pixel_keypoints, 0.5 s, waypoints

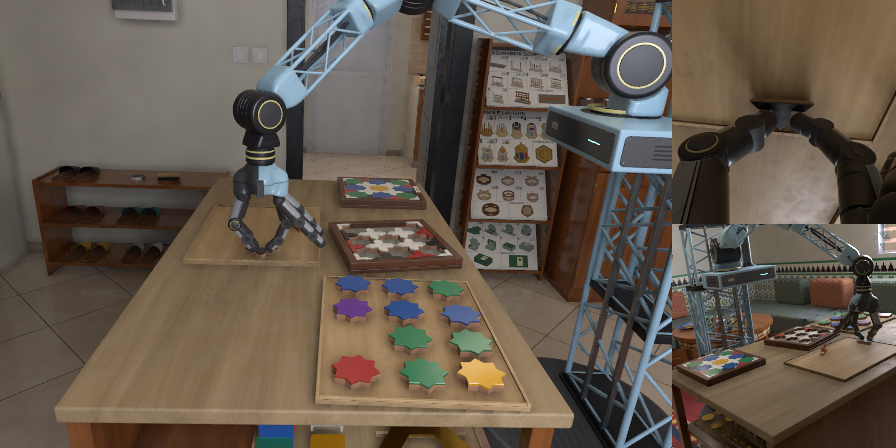R -159 39 1107, -3 94 34, 99 -1 11, 12, tips 0 -19 176, 30 125 157, 0 16 178, -30 124 158. Base. Camera 466, 4 -94 -34

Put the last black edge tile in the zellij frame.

R425447501421527501430526500t500507498i500496503m500490497r500499500
